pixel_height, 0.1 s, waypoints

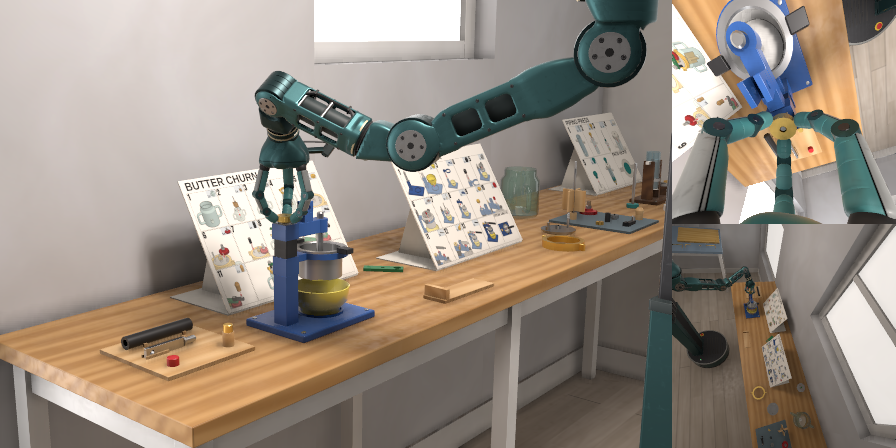R -97 334 1642, 0 100 -1, -9 -1 -100, 29, tips 0 -24 152, 19 11 152, -19 11 152. Base. Camera 567, 0 21 98, 100 0 0

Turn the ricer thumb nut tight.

R284213233500451500503t500499500i502501500m498501500 B500500500
